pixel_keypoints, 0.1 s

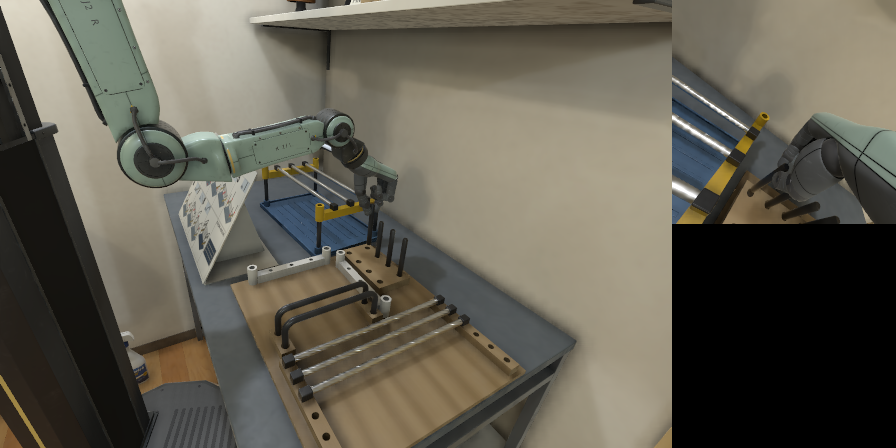R 95 -42 885, 2 87 49, 86 -27 43, 0, tips 20 44 148, 21 70 150, 8 52 81, -13 49 72. Base. Camera 524, 5 -88 -46

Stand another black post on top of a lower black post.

R536393484533461486539458487t502514496i502488496m500500497r500501498 B500500500
